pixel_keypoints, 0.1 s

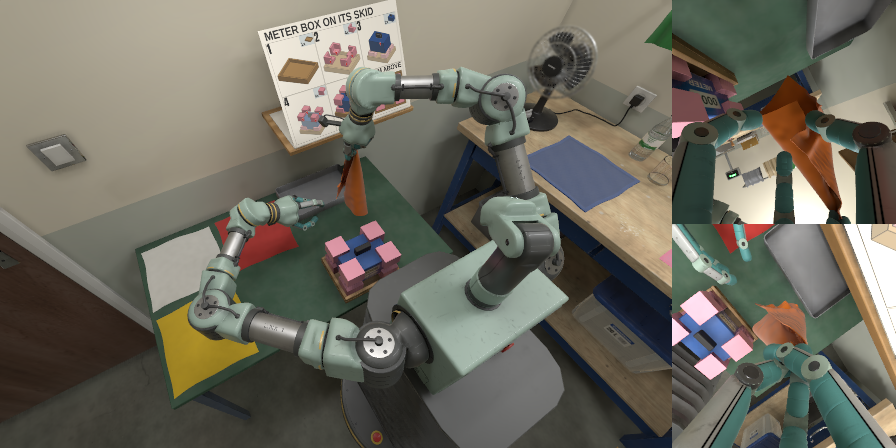R 45 -201 917, -10 43 90, 59 -71 40, 16, tips 0 11 140, 1 -14 142, 21 6 135. L -70 -49 1029, 73 -11 68, -57 -64 51, 49, tips 0 32 147, 28 -16 146, -28 -16 147. Base. Camera 993, 0 -59 -81

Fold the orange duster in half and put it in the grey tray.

R521351500508405494521386506t500512490i469497475m504480487 L453481488476467491487483497t500495499i493503498m507503498 B500500500
